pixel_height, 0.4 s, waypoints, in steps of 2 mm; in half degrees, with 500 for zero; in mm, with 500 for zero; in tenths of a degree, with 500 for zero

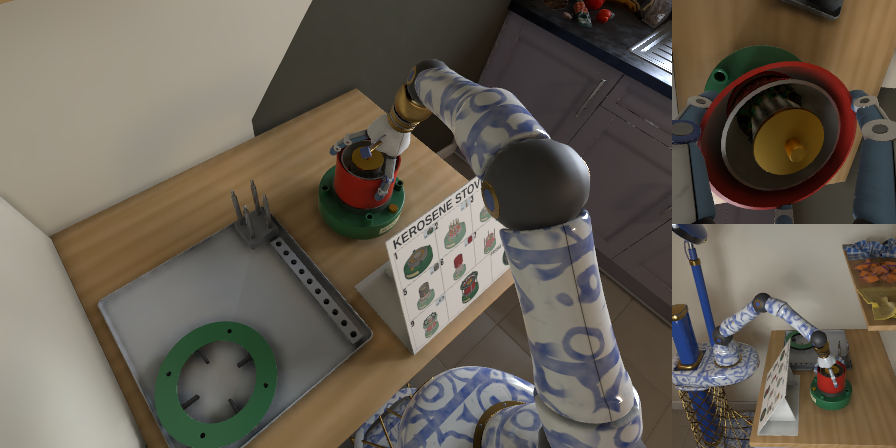R 105 630 567, -30 95 10, -30 -19 94, 142, tips 0 -82 144, 71 40 146, -65 38 148. Base. Camera 1636, 4 84 54, 100 -5 0

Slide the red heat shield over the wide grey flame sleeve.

R367162505499500500500t500497500i503502499m498502500 B500500500
